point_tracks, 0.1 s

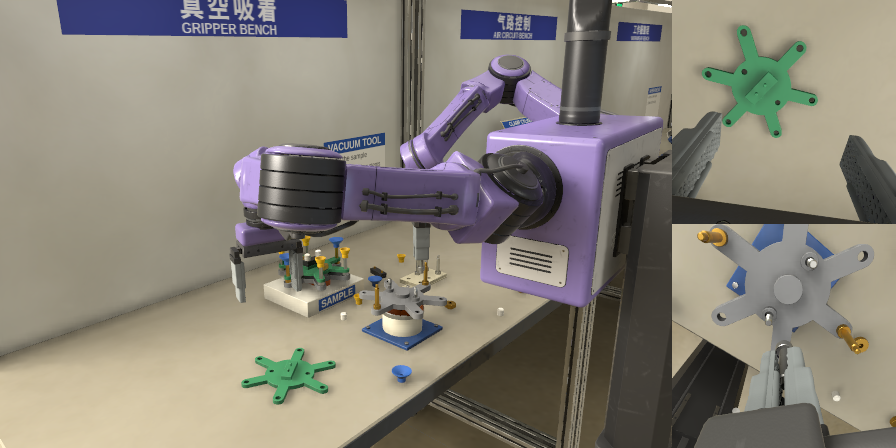R 182 62 1162, 4 96 29, -4 -29 96, 8. L -120 116 982, 3 96 28, -91 14 -39, 94. Base. Camera 585, -3 -96 -29
0: (420.6, 197.3, 1.127)
1: (421.4, 254.1, 1.149)
2: (418.9, 249.7, 1.176)
10: (263.8, 223.4, 0.948)
11: (237.2, 293.3, 0.960)
12: (297.7, 281.4, 1.004)
base: (0.000, 0.000, 0.000)

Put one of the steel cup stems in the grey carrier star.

0: (418.5, 219.0, 1.079)
1: (419.1, 277.1, 1.104)
2: (415.9, 273.5, 1.123)
10: (263.8, 223.5, 0.948)
11: (237.2, 293.5, 0.959)
12: (297.8, 281.5, 1.004)
